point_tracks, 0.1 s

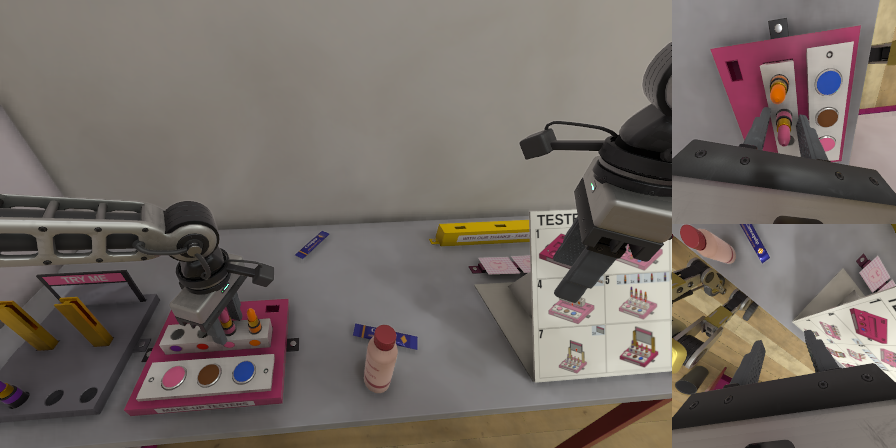R 275 56 327, 0 80 60, 52 -51 68, 56. L -187 175 478, -1 80 60, -28 58 -77, 37. Base. Camera 493, 0 -80 -60
0: (632.9, 179.5, 0.255)
1: (569.1, 292.1, 0.301)
2: (565.7, 251.5, 0.353)
10: (207.9, 277.1, 0.405)
11: (216.7, 339.1, 0.456)
12: (235.8, 310.7, 0.500)
base: (0.000, 0.000, 0.000)

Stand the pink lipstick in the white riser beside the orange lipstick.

0: (633.0, 179.6, 0.255)
1: (569.0, 292.1, 0.301)
2: (565.7, 251.4, 0.353)
10: (207.9, 277.2, 0.406)
11: (215.8, 340.4, 0.454)
12: (236.6, 309.7, 0.502)
